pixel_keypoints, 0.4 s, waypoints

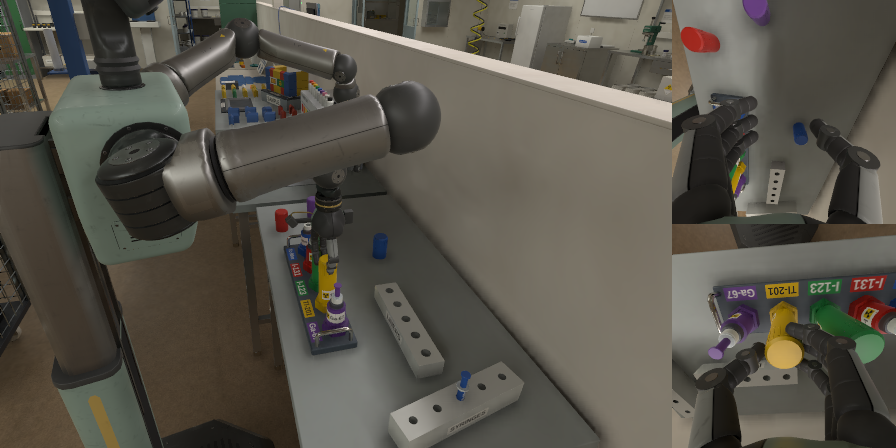R -21 89 980, -2 87 50, -26 -49 84, 40, tips 0 -30 144, 23 11 146, 0 29 147, -23 17 147. L 27 -175 1288, -1 87 50, 95 -14 28, 61, tips 0 40 145, 23 -38 147, 0 -39 147, -23 -39 147. Base. Camera 721, 2 -87 -49

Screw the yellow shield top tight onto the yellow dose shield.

R498468479501548474494524486t500492500i500511500m500506500r500509500 L494368547506417549481423539t500501500i500499500m500499500r500499500 B500500500
